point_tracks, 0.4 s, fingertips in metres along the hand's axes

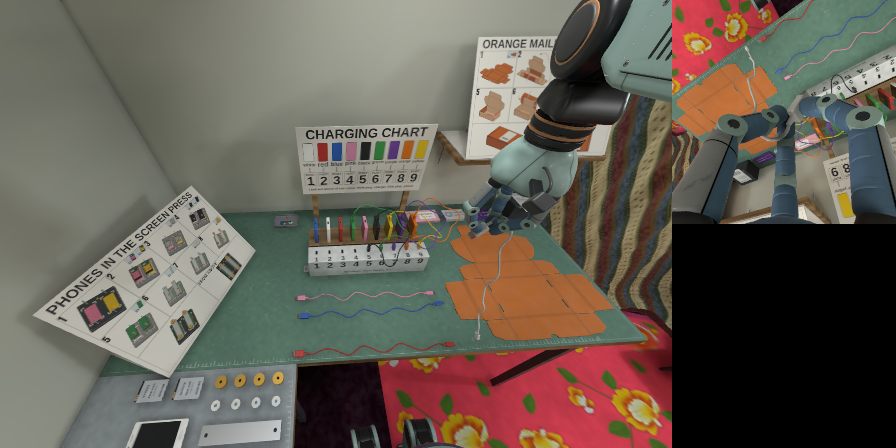R 262 2 399, 0 70 71, -54 -60 59, 8, tips 0 -5 146, 21 12 145, -4 5 148. Base. Camera 695, 0 -71 -71
0: (534.4, 160.6, 0.314)
1: (499.7, 229.5, 0.391)
2: (484.1, 219.4, 0.408)
3 thumb: (0.000, -0.005, 0.146)
4 index: (0.021, 0.012, 0.145)
5 middle: (-0.004, 0.005, 0.148)
base: (0.000, 0.000, 0.000)

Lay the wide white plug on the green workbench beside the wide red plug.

0: (536.1, 163.3, 0.308)
1: (499.8, 232.4, 0.386)
2: (485.4, 223.0, 0.401)
3 thumb: (0.000, 0.001, 0.143)
4 index: (0.021, 0.012, 0.144)
5 middle: (0.007, -0.004, 0.141)
